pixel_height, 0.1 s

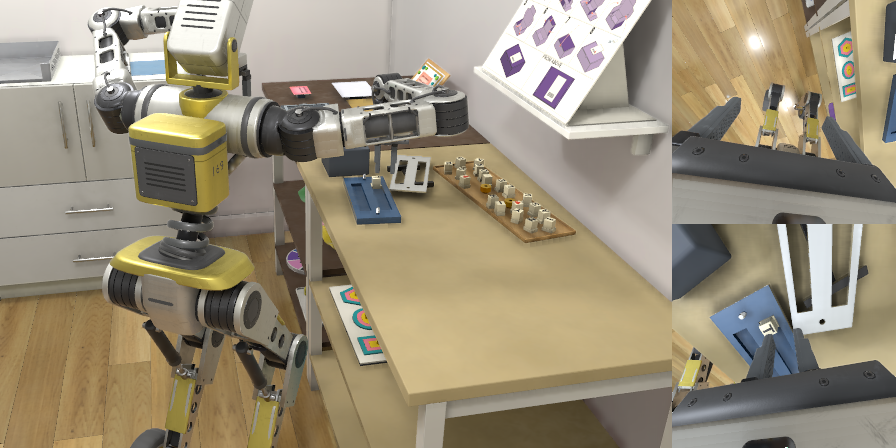R 131 726 1798, 0 100 0, 99 0 -10, 26. L -272 582 1879, 0 100 0, 93 0 -36, 110. Base. Camera 792, 0 44 90, 100 -1 0

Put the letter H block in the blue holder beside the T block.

R390167069501519498500 L224100210 B500500500
